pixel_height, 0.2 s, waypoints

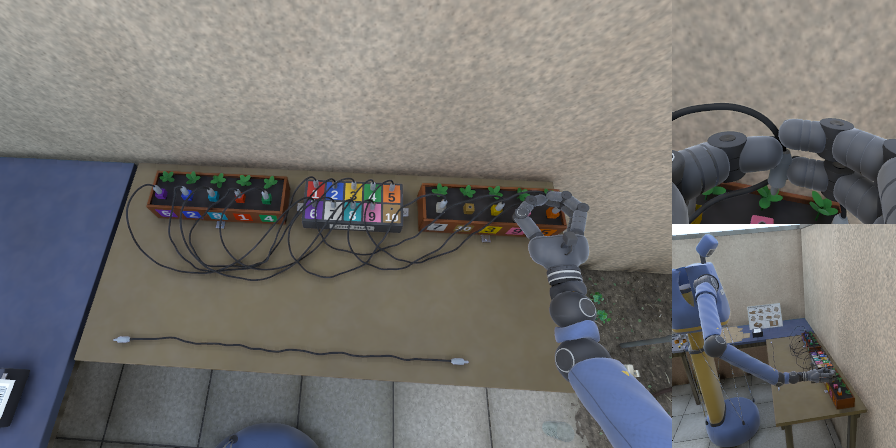R 469 736 395, 6 4 100, 99 -16 -5, 0, tips 0 -13 158, 15 6 158, -15 13 161. Base. Camera 927, -1 91 41, 100 1 0

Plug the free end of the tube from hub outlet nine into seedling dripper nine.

R538197164501501500500t500513491i500494496m500484491
